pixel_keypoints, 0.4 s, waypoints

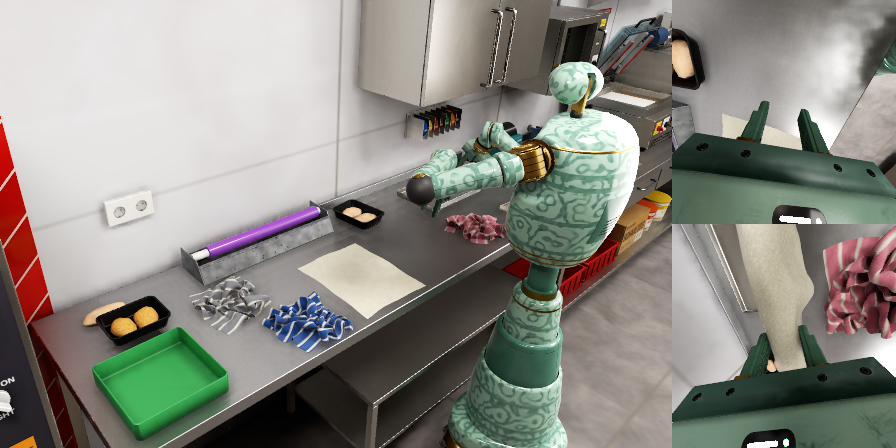R 517 -220 2249, -34 59 73, 57 75 -34, 40. L 341 -51 2037, -13 80 59, 65 52 -55, 41. Base. Camera 1105, 3 -88 -48

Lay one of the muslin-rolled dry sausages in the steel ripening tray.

R642387499623410499630423500 L600437500598484500586472500 B500499500
